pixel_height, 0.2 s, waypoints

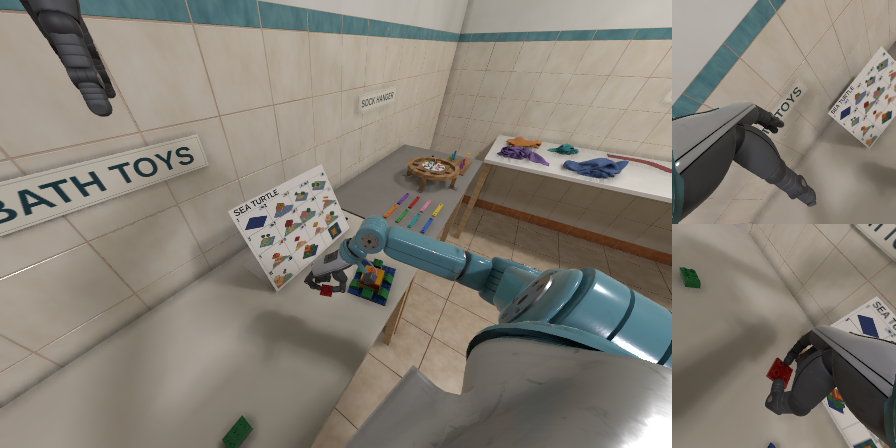R -26 519 369, -1 100 -5, -99 0 15, 16, tips 17 25 107, 18 67 108, 6 45 62. L -246 36 266, 0 100 0, 63 0 -77, 96, tips 15 12 123, 21 -106 124, 4 -106 125. Base. Camera 635, 0 62 79, 100 0 0

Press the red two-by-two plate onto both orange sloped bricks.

R369267095498527500485t500504498i500495498m500500500 L097092598500500500500 B500500500
